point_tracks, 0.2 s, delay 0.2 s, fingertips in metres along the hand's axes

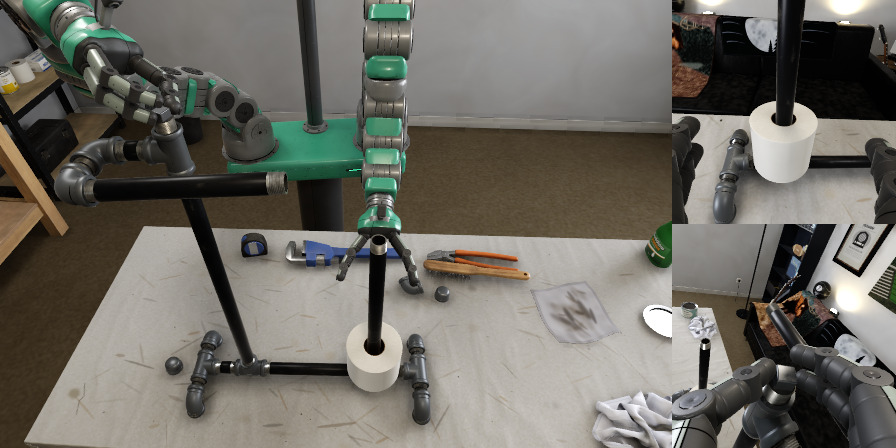R -212 -143 523, 72 66 -22, -50 28 -82, 12, tips 0 -15 146, 12 13 146, -12 15 147. L 85 107 895, -7 91 -40, -99 -4 10, 126, tips 0 75 146, 12 -74 147, -12 -74 147. Camera 925, -4 -72 -70
0: (98.2, 46.7, 0.549)
1: (169.2, 102.8, 0.536)
2: (146.9, 104.2, 0.510)
3 thumb: (0.000, -0.015, 0.146)
4 index: (0.012, 0.013, 0.146)
5 middle: (-0.012, 0.015, 0.147)
10: (378.4, 221.5, 0.943)
11: (340.9, 273.2, 0.902)
12: (412.4, 276.8, 0.888)
13 thumb: (0.000, 0.075, 0.146)
14 index: (0.012, -0.074, 0.147)
15 middle: (-0.012, -0.074, 0.147)

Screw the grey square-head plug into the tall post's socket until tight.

0: (120.4, 39.5, 0.561)
1: (167.6, 102.9, 0.529)
2: (151.4, 102.7, 0.515)
3 thumb: (0.000, -0.004, 0.140)
4 index: (0.012, 0.005, 0.143)
5 middle: (-0.012, 0.004, 0.142)
10: (378.7, 221.6, 0.943)
11: (341.2, 273.3, 0.902)
12: (412.7, 276.9, 0.888)
15 middle: (-0.012, -0.073, 0.147)
